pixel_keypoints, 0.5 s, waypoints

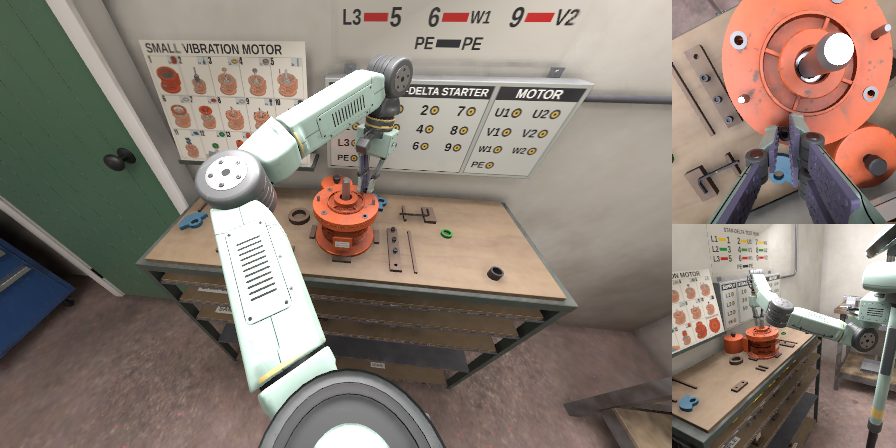R 83 -104 598, -9 77 63, -85 -39 36, 10. Base. Head 9 43. Camera 495, 0 -73 -68

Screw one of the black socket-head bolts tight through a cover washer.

R539373501536440520524442480 B500500500
